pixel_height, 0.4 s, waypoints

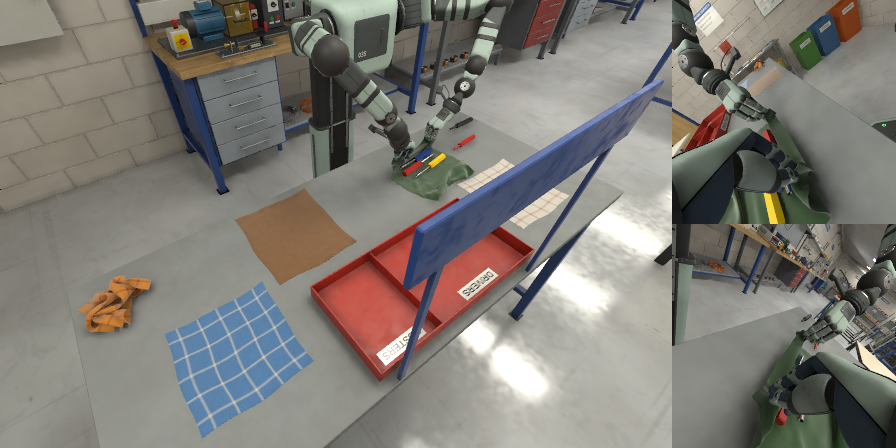R 209 703 1000, -14 98 15, 74 0 67, 0, tips 13 36 105, 19 44 106, 5 41 106, -11 38 102. L 341 699 1127, -13 98 14, 70 -1 71, 0, tips 11 -35 105, 16 -45 105, 4 -40 106, -11 -38 102. Base. Camera 770, -1 72 69, 100 1 0

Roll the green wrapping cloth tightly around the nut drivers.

R401159066507501507501t504529485i496479490m500491494r500500500 L433138070506505508500t505471485i500516493m500510495r500499500
